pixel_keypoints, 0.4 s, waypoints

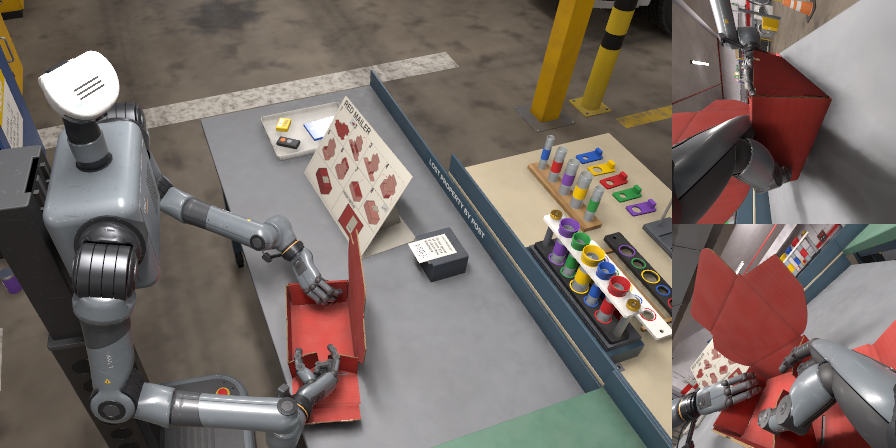R -49 314 1492, -20 -59 78, 98 -6 20, 40, tips 25 8 124, 27 84 125, 6 44 74, -13 41 65. L -17 182 1671, 73 45 52, -14 -65 75, 16, tips 13 -40 123, 26 -76 124, 6 -70 123, -15 -71 121. Base. Camera 1353, 0 -70 -71

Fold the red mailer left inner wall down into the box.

R489756504467698503494694505t492498500i501503500m500500500r500500500 L459577505494598498495606506t505491497i500500500m500500500r500499500 B500500500
